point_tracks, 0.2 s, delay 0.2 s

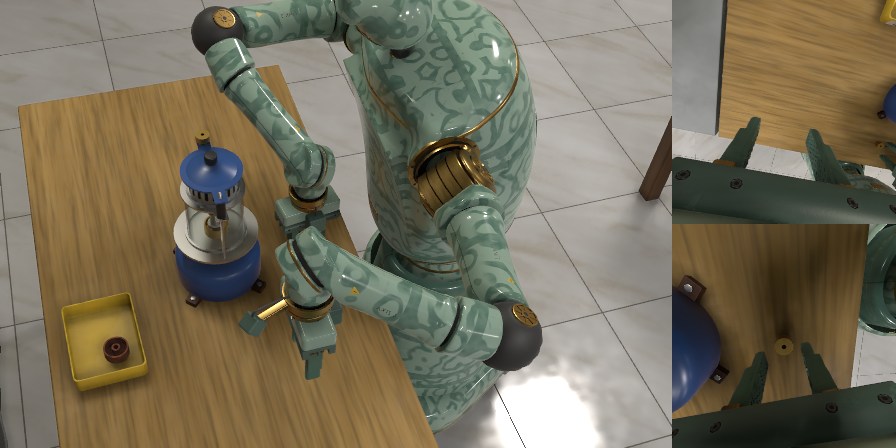R -57 35 1707, -5 65 76, 90 -30 32, 41. L -43 184 1286, -5 65 76, -31 -73 61, 55. Base. Camera 1361, 5 -66 -75
0: (306.9, 199.2, 1.616)
1: (290.4, 246.4, 1.698)
2: (319.4, 236.8, 1.717)
10: (307.2, 302.7, 1.195)
11: (297.5, 330.3, 1.309)
12: (312.5, 373.5, 1.264)
base: (0.000, 0.000, 0.000)

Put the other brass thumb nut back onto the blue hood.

0: (306.6, 209.1, 1.637)
1: (290.3, 255.3, 1.719)
2: (319.1, 245.7, 1.738)
10: (307.2, 302.8, 1.195)
11: (297.5, 330.4, 1.309)
12: (312.5, 373.5, 1.264)
